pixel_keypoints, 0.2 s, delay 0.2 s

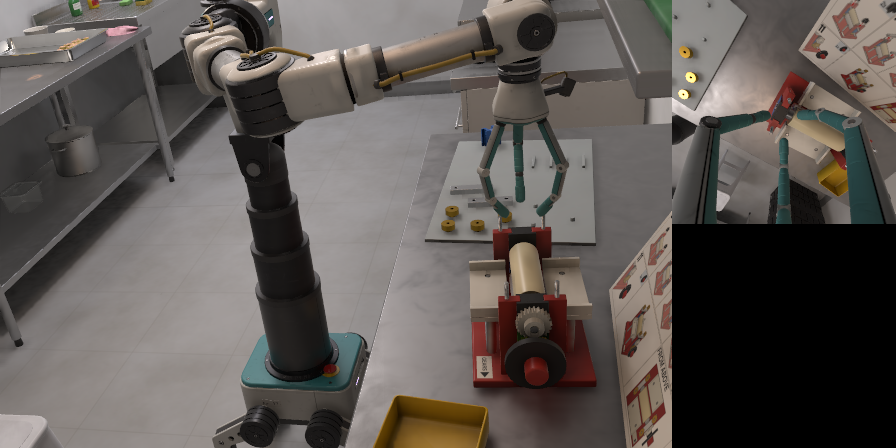R 286 -30 1134, 13 88 46, -14 48 -87, 47, tips 0 -30 200, 26 15 200, -26 15 199. Base. Camera 727, -13 -88 -46

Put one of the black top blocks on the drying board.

R682372506682464507685495504t500500500i500500500m500500500 B500500500
